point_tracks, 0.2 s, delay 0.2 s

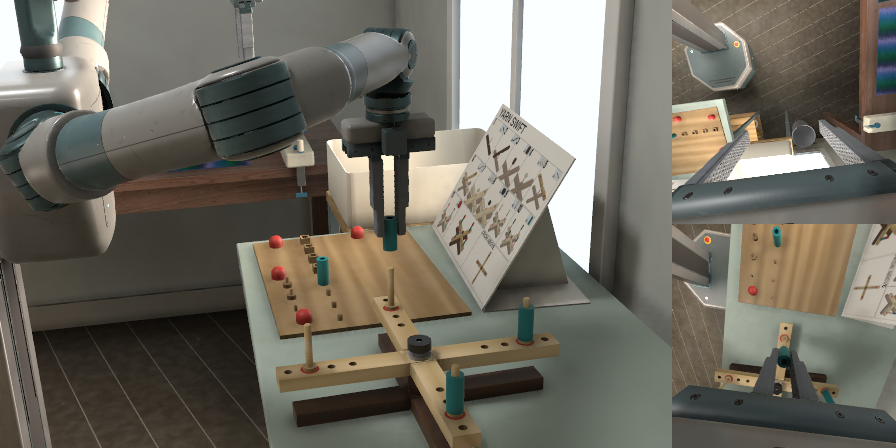R 81 4 1319, 4 94 34, 98 -10 17, 21. L -206 -384 2021, 4 94 34, -18 -33 93, 128. Base. Camera 673, -4 -94 -34
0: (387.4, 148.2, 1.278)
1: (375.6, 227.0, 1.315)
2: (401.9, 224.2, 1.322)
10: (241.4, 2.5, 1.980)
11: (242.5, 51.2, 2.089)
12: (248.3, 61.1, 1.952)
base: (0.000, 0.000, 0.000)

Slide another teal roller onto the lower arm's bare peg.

0: (387.6, 164.3, 1.289)
1: (379.7, 241.5, 1.328)
2: (398.7, 239.4, 1.333)
10: (241.3, 2.5, 1.980)
11: (242.4, 51.1, 2.089)
12: (248.3, 61.1, 1.952)
